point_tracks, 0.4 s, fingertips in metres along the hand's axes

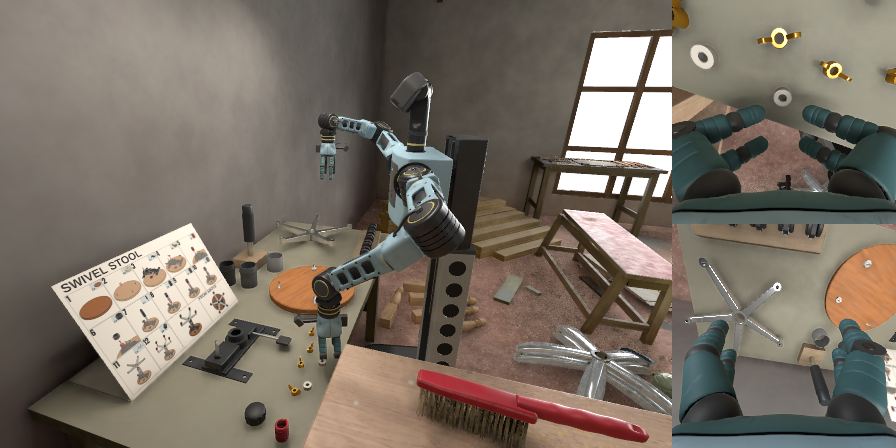R -35 -220 1449, -2 94 34, -8 33 -94, 112, tips 19 -66 131, 19 66 131, -19 66 131, -19 -66 131. L -21 355 904, -2 94 34, -10 -34 93, 31, tips 19 24 109, 19 -24 109, -19 -24 109, -19 23 109. Base. Camera 670, 2 -94 -34
0: (327.2, 144.8, 1.409)
1: (328.5, 170.0, 1.511)
2: (325.3, 175.8, 1.387)
3 thumb: (0.019, -0.066, 0.131)
4 index: (0.019, 0.066, 0.131)
5 middle: (-0.019, 0.066, 0.131)
6 ring: (-0.019, -0.066, 0.131)
10: (327.9, 315.9, 0.863)
11: (326.7, 346.4, 0.928)
12: (328.2, 359.7, 0.880)
13 thumb: (0.019, 0.024, 0.109)
14 index: (0.019, -0.024, 0.109)
15 middle: (-0.019, -0.024, 0.109)
16 ring: (-0.019, 0.023, 0.109)
base: (0.000, 0.000, 0.000)

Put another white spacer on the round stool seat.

0: (327.2, 144.8, 1.409)
1: (328.5, 170.1, 1.511)
2: (325.3, 175.7, 1.387)
10: (329.1, 318.6, 0.864)
11: (327.7, 349.1, 0.929)
12: (329.3, 362.4, 0.881)
15 middle: (-0.019, -0.023, 0.109)
